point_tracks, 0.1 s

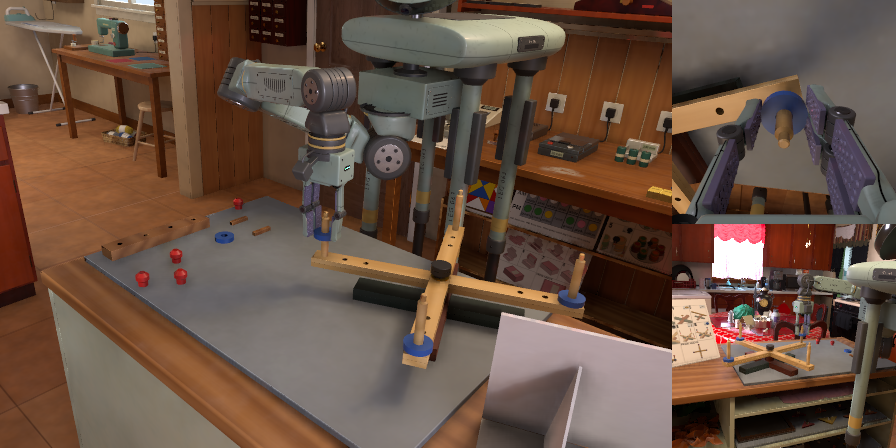R -21 6 1001, -4 91 41, -85 -25 47, 38. Base. Camera 556, 4 -91 -41
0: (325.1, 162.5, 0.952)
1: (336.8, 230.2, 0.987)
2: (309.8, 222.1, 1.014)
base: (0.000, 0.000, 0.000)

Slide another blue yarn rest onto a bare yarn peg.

0: (324.7, 175.1, 0.961)
1: (334.0, 241.1, 0.998)
2: (311.7, 234.2, 1.022)
